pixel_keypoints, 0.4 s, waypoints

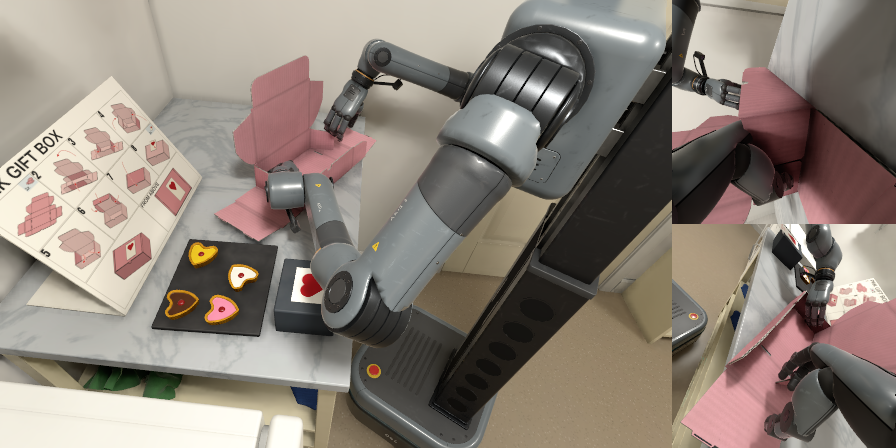R 25 -280 1097, -18 49 85, -59 64 -49, 47, tips 17 13 124, 27 81 125, 6 73 123, -16 80 121. L -163 -97 951, -67 7 74, -59 56 -59, 0, tips 14 -37 122, 24 -51 123, 6 -51 123, -13 -51 120. Base. Camera 646, 6 -70 -71

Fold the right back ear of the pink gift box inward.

R501328471501363477485384473t500500500i500500500m500514503r500502500 L463439513432452512437446512t506473488i499513494m500506497r500503498 B500500501
